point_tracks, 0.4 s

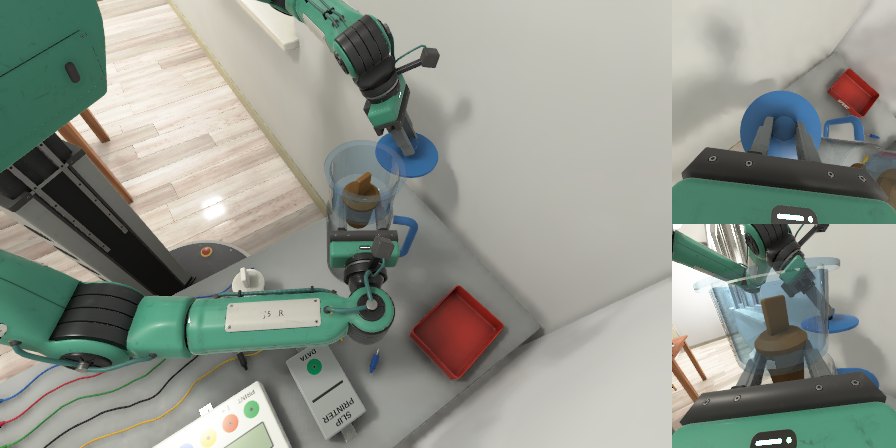R 44 -39 603, -2 -84 54, 100 -1 2, 53. L 147 -164 666, 51 58 64, -26 81 -53, 32. Base. Camera 1507, 2 -54 -84
0: (363.2, 261.1, 0.538)
1: (339.0, 201.8, 0.602)
2: (378.9, 201.6, 0.604)
10: (383.3, 92.0, 0.590)
11: (406.3, 150.4, 0.652)
12: (410.0, 132.9, 0.680)
base: (0.000, 0.000, 0.000)

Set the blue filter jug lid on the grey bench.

0: (363.2, 260.9, 0.538)
1: (341.7, 201.5, 0.602)
2: (376.2, 201.3, 0.604)
10: (376.7, 134.9, 0.674)
11: (399.0, 177.1, 0.746)
12: (400.0, 170.5, 0.757)
